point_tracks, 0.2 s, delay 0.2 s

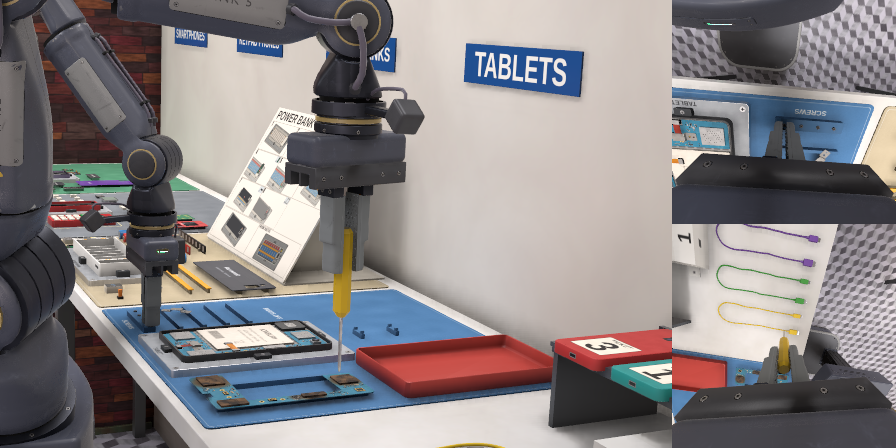R 7 33 1071, -4 98 18, -77 9 -63, 15. L -264 131 1597, -4 98 19, -41 -19 89, 4. Base. Camera 1301, 4 -98 -18
0: (346.9, 132.4, 1.049)
1: (356.0, 255.7, 1.082)
2: (327.8, 259.5, 1.060)
10: (150.9, 232.7, 1.574)
11: (147.7, 312.8, 1.608)
12: (152.2, 317.4, 1.586)
base: (0.000, 0.000, 0.000)

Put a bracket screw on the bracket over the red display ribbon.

0: (346.8, 132.1, 1.050)
1: (349.9, 256.2, 1.078)
2: (333.9, 258.4, 1.065)
10: (150.5, 225.1, 1.572)
11: (147.3, 305.4, 1.606)
12: (152.0, 310.0, 1.583)
